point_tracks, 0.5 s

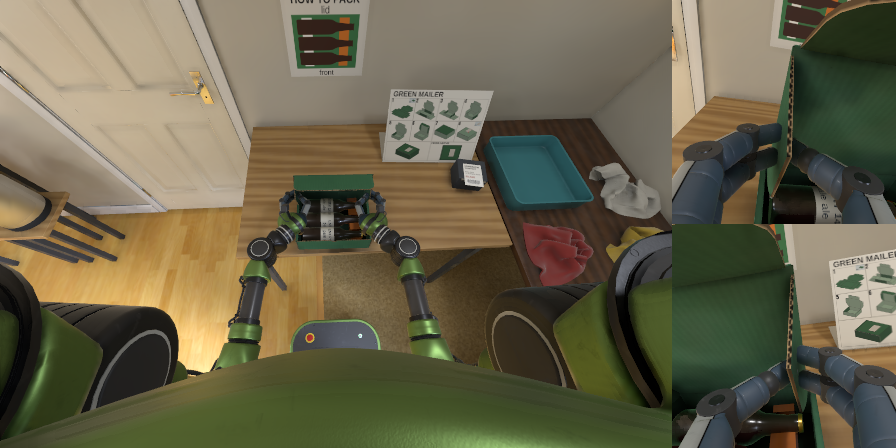R 103 -95 843, -12 -81 58, 99 -6 13, 0, tips 0 2 142, 12 17 145, -12 17 145. L -132 -97 839, 4 -81 58, 100 0 -6, 0, tips 0 5 142, 12 -8 143, -12 -10 144. Base. Camera 913, 2 -45 -89
0: (372.7, 223.8, 0.774)
1: (362.5, 195.2, 0.842)
2: (368.2, 195.0, 0.844)
3: (0.000, 0.002, 0.142)
4: (0.012, 0.017, 0.145)
5: (-0.012, 0.017, 0.145)
10: (290.9, 223.3, 0.769)
11: (298.8, 194.4, 0.838)
12: (293.0, 194.4, 0.839)
13: (0.000, 0.005, 0.142)
14: (0.012, -0.008, 0.143)
15: (-0.012, -0.010, 0.144)
base: (0.000, 0.000, 0.000)

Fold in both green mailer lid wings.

0: (371.8, 245.1, 0.818)
1: (361.7, 213.9, 0.870)
2: (367.2, 213.3, 0.873)
3: (0.000, 0.023, 0.127)
4: (0.012, -0.009, 0.133)
5: (-0.012, 0.001, 0.138)
10: (292.1, 244.0, 0.809)
11: (300.2, 212.2, 0.863)
12: (294.6, 211.9, 0.864)
13: (0.000, -0.016, 0.129)
14: (0.012, 0.013, 0.133)
15: (-0.012, 0.006, 0.136)
